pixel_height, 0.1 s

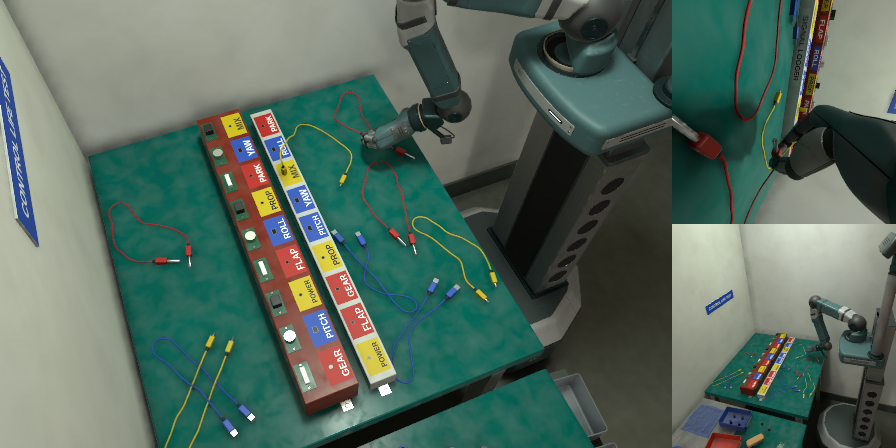R 81 1171 1037, -52 63 58, -74 0 -67, 2, tips 16 35 124, 16 59 125, 7 44 63. Base. Camera 1226, 0 83 55, 100 0 0

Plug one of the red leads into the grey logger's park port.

R349129066501501501498t501508498i501490497m500500500 B500500500
